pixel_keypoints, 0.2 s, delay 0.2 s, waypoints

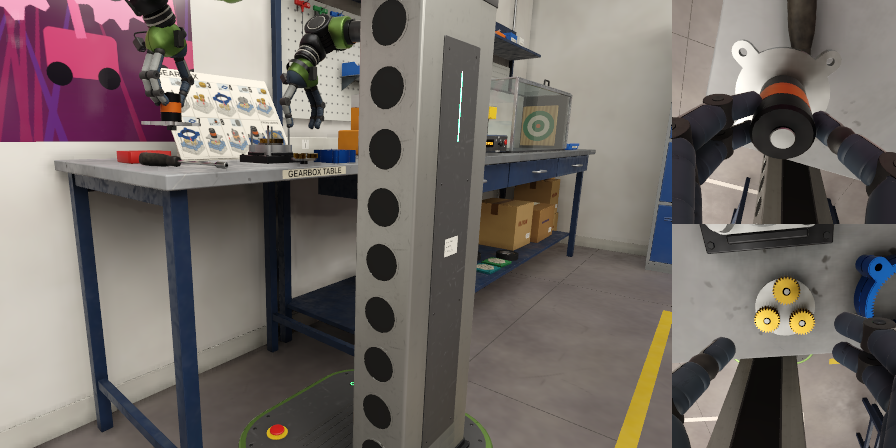R -86 -263 1089, -1 98 20, 66 -14 74, 69, tips 0 -44 145, 12 43 147, -12 42 147. L -353 -267 900, -1 98 20, 45 -17 88, 33, tips 0 26 145, 12 -23 146, -12 -24 146. Base. Camera 918, 1 -98 -20

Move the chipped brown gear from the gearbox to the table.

R440267545426336543454338545t500500500i500500500m500500500 L331222500341313494327311507t500473490i500522491m500523491 B500500500
